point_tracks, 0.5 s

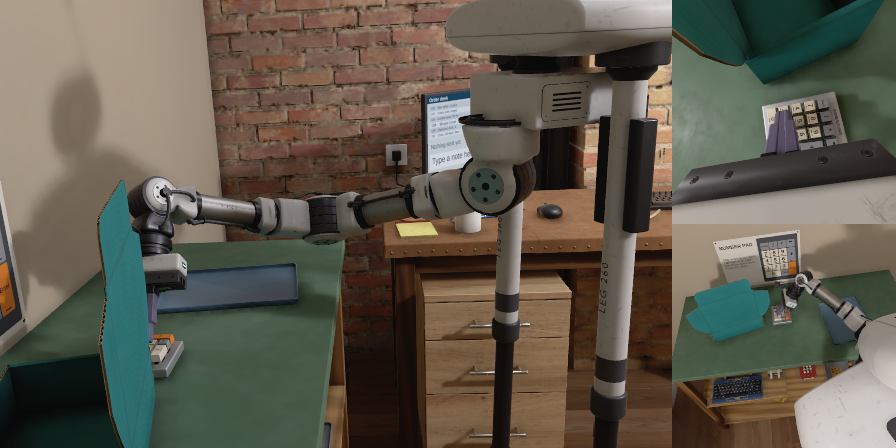R -291 169 1003, 5 93 -36, -100 6 3, 0. Base. Camera 475, -5 -96 -27
0: (148.2, 258.6, 1.045)
1: (150.6, 333.2, 1.002)
2: (137.6, 334.0, 1.003)
base: (0.000, 0.000, 0.000)

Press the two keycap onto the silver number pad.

0: (150.5, 206.6, 1.069)
1: (165.3, 276.1, 1.024)
2: (127.2, 278.6, 1.026)
